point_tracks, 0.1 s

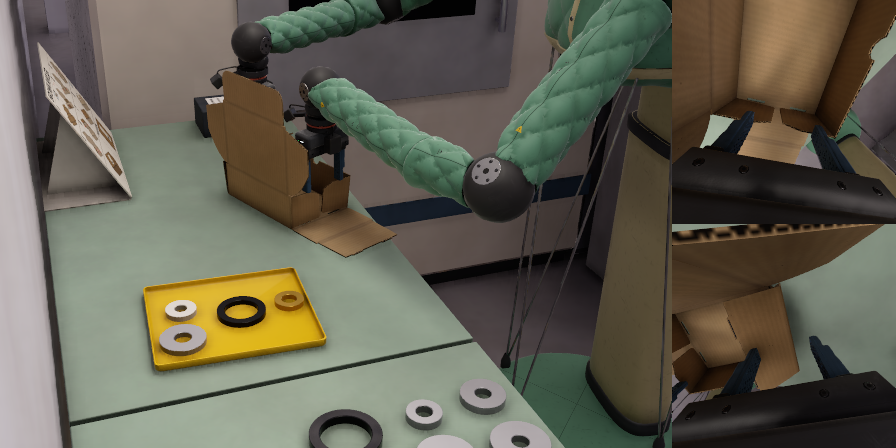R -187 -213 1990, -1 88 47, -66 -36 66, 69. L -29 -94 1867, 1 88 48, 74 -33 58, 81. Base. Camera 875, 1 -88 -47
0: (251.8, 80.0, 1.934)
1: (265.3, 135.9, 1.961)
2: (242.0, 124.8, 2.019)
10: (320.7, 127.3, 1.810)
11: (339.1, 172.3, 1.896)
12: (303.9, 186.2, 1.837)
base: (0.000, 0.000, 0.000)

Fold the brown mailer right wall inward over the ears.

0: (253.1, 87.6, 1.939)
1: (268.3, 144.0, 1.962)
2: (241.8, 131.1, 2.029)
10: (323.1, 133.0, 1.819)
11: (340.8, 178.3, 1.905)
12: (305.4, 191.6, 1.845)
